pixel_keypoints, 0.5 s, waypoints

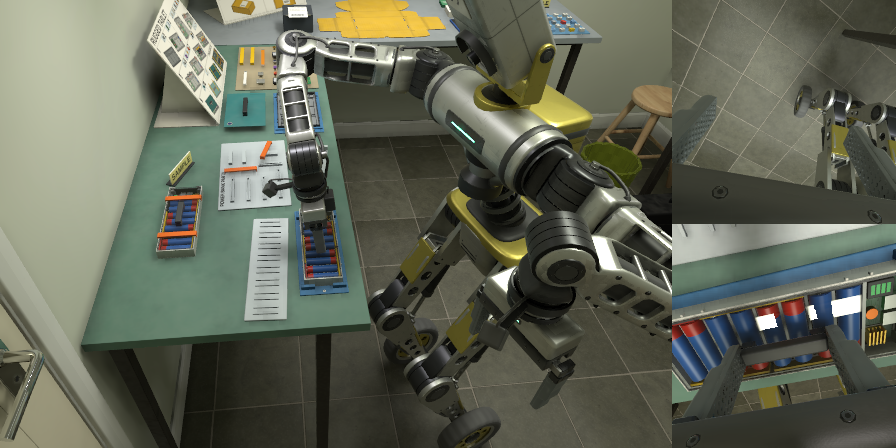R -37 24 1085, 11 72 68, -11 -67 73, 69. L 224 178 644, -2 73 68, -46 -61 65, 110. Base. Camera 1623, 2 -73 -68

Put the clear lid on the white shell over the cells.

R474460507484539511481503503 L696616500 B500500500
